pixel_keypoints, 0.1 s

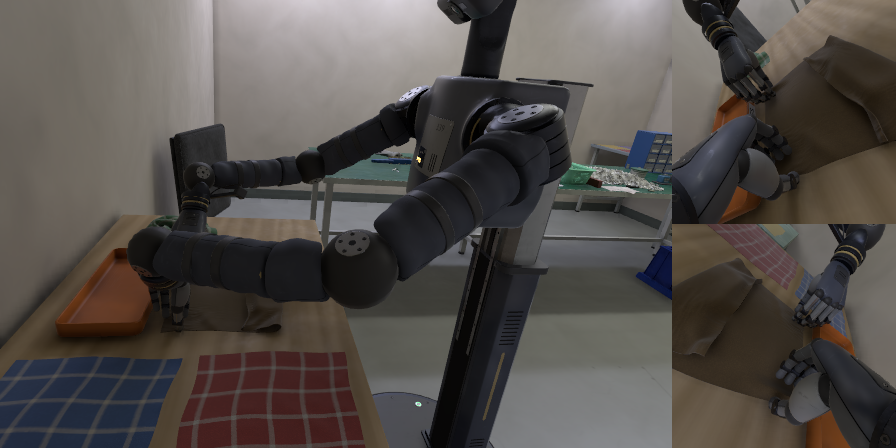R -324 106 934, -9 94 32, 8 33 -94, 26, tips 15 24 125, 21 64 125, 4 64 125, -12 65 122, -28 65 109. L -295 176 761, -10 92 39, 23 40 -89, 25, tips 15 -25 125, 21 -64 125, 4 -65 125, -12 -62 122, -28 -66 109. Base. Camera 1279, 9 -93 -36

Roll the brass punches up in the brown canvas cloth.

R360496499362564493358574503t500506500i500495500m500494500r500495500l500495500 L341554504343645510346628499t500494500i500505500m500505500r500506500l500505500 B500500500
